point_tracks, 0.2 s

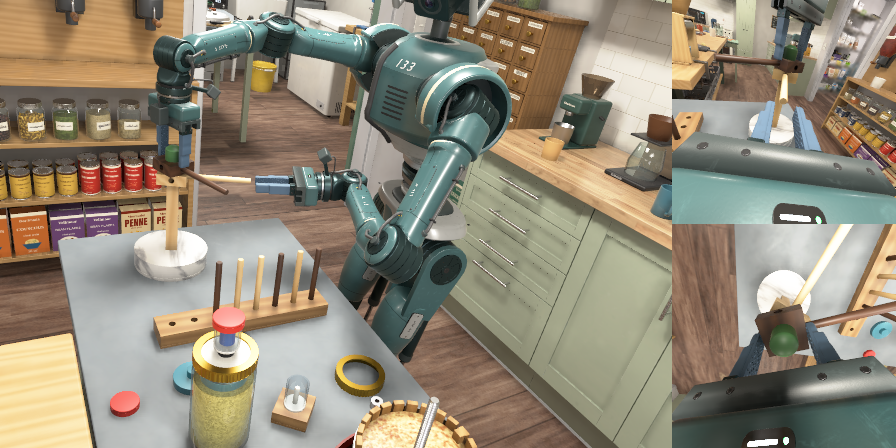R -340 -143 1142, -15 87 47, 77 40 -50, 59. L -166 -87 1204, -98 -2 -19, -16 -48 86, 27. Base. Camera 1518, 16 -87 -46
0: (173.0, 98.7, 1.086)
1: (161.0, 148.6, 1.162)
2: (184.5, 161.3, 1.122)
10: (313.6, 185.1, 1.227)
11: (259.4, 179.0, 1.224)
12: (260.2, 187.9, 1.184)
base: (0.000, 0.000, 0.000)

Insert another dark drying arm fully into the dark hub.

0: (173.1, 97.7, 1.085)
1: (164.2, 148.2, 1.161)
2: (181.4, 159.9, 1.121)
10: (311.8, 188.3, 1.221)
11: (257.7, 188.1, 1.228)
12: (258.1, 197.5, 1.188)
